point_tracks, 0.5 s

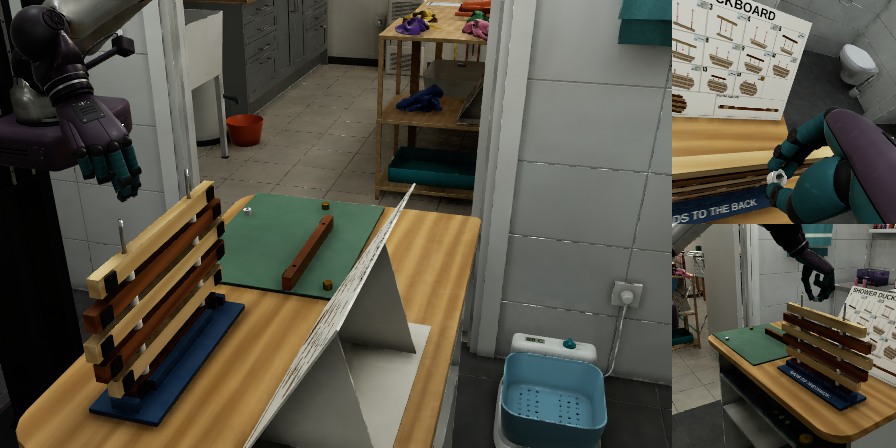R -303 -51 993, 9 85 51, 64 35 -69, 9, tips 15 33 124, 24 56 125, 7 58 125, -10 43 56, -22 42 51. Base. Camera 689, 0 -90 -44
0: (100.1, 108.2, 0.932)
1: (118.1, 184.0, 1.003)
2: (126.7, 190.3, 0.983)
3: (0.015, 0.033, 0.124)
4: (0.024, 0.056, 0.125)
5: (0.007, 0.058, 0.125)
6: (-0.010, 0.043, 0.056)
7: (-0.022, 0.042, 0.051)
base: (0.000, 0.000, 0.000)

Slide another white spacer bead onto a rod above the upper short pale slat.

0: (77.3, 113.9, 0.845)
1: (100.6, 198.0, 0.913)
2: (106.6, 202.9, 0.898)
3: (0.017, 0.045, 0.120)
4: (0.022, 0.049, 0.123)
5: (0.006, 0.052, 0.123)
7: (-0.021, 0.042, 0.051)
